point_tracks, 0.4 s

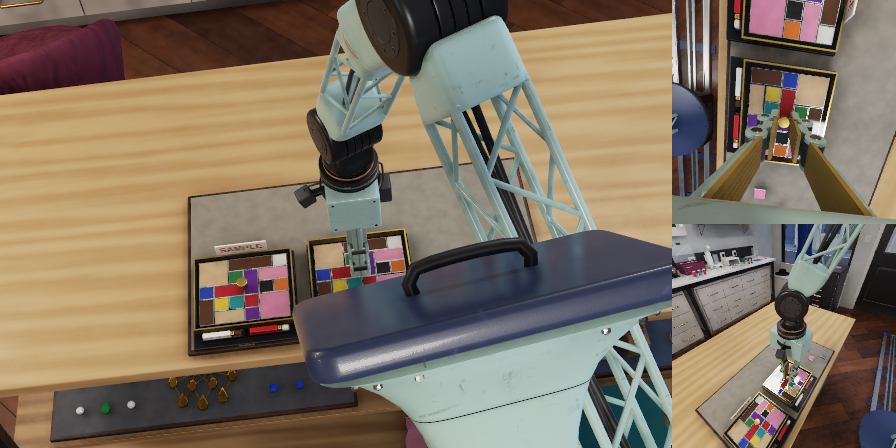R 39 60 1737, 8 59 80, -9 -80 60, 17. Base. Camera 2301, -8 -59 -80
0: (353.6, 216.2, 1.640)
1: (359.3, 267.3, 1.726)
2: (357.1, 249.5, 1.748)
base: (0.000, 0.000, 0.000)

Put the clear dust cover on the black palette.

0: (353.8, 218.2, 1.645)
1: (359.3, 267.2, 1.732)
2: (357.5, 253.0, 1.750)
